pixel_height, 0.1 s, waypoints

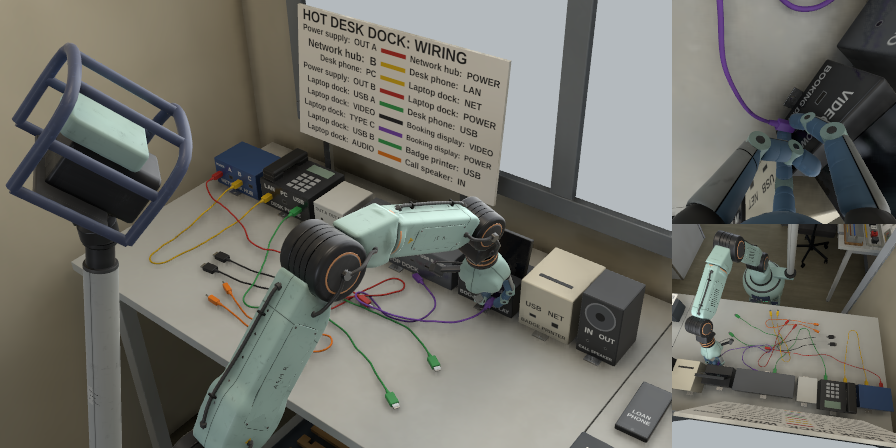R 226 1137 1304, 15 95 26, 60 -30 74, 23, tips 0 28 102, 10 10 148, -14 8 148. Base. Camera 1179, -4 58 81, 100 7 0

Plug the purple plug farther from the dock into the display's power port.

R489300043500498500507t500500498i482507493m511514497 B500500500
